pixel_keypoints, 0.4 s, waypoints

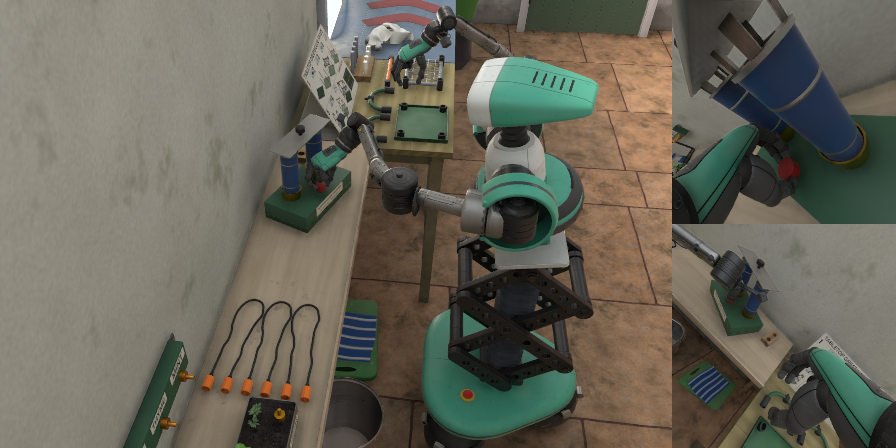R 231 -454 2079, 2 74 67, -100 6 -3, 42, tips 15 18 125, 24 75 125, 7 76 126, -10 40 66, -21 39 60. L -46 -123 1995, -8 81 58, 93 -15 34, 25, tips 15 -27 124, 24 -66 125, 6 -67 125, -10 -43 56, -22 -42 51. Base. Camera 1316, -2 -75 -66

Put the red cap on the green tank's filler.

R574233500582284500560286500t500500500i500500500r500500500l500500500 L487389500489439499479440503t501485496i499507498m500507498r500500500l501501501 B500500500
